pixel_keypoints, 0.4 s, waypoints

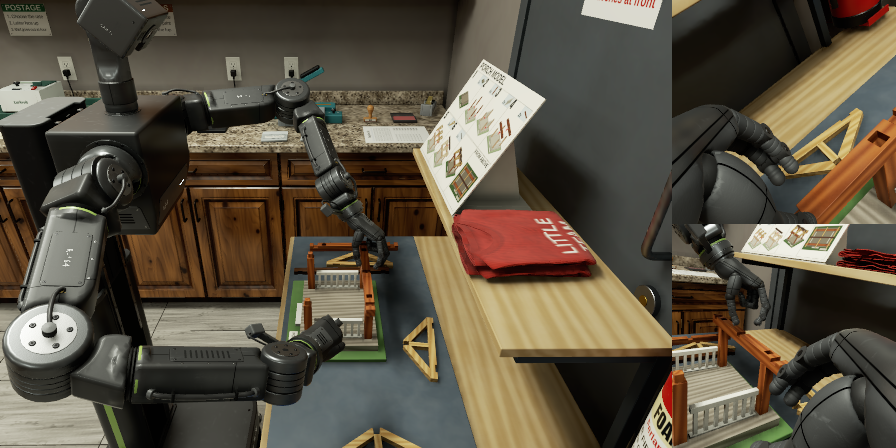R -38 209 851, -15 34 93, 76 -55 33, 34, tips 13 15 104, 20 62 105, 5 63 105, -8 33 55, -18 33 50. L 75 92 1086, -5 97 23, -96 -11 25, 29, tips 13 -19 105, 20 -60 105, 5 -60 105, -8 -34 55, -18 -33 50. Base. Camera 812, 0 -87 -50

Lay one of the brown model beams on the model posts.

R487654500468679501489654499t500500500i500500500m500500500r500500500l500500500 L536481486525547507538557493t500500500i500501500m500500500l500500500 B500500500
